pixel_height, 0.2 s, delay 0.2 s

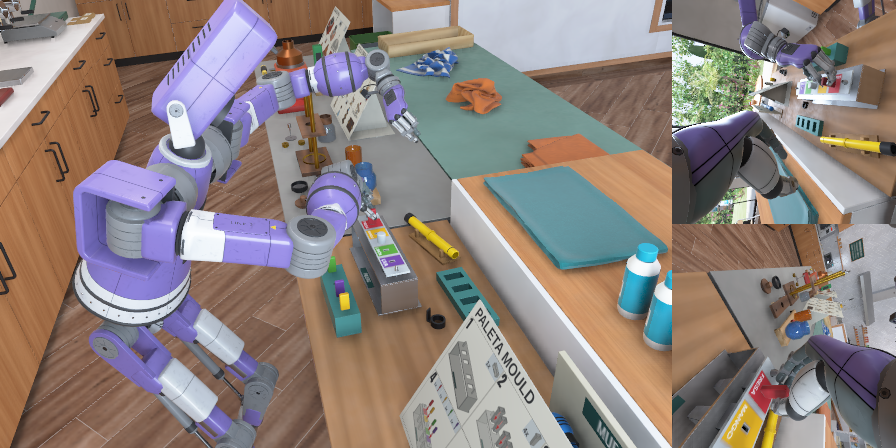R 29 776 1297, 54 83 12, -23 1 97, 22, tips 15 28 125, 23 65 126, 7 65 125, -10 40 66. L 165 634 1449, 63 77 -15, 23 0 97, 16, tips 15 -25 125, 15 -69 125, 6 -43 74, -10 -40 66. Base. Camera 926, -4 53 85, 100 8 0

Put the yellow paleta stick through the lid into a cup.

R367204173500500500501t500500500i500500500m500500500r500500500 L414134292500500500499t500500500i500500500m500500500r500500499 B500500500
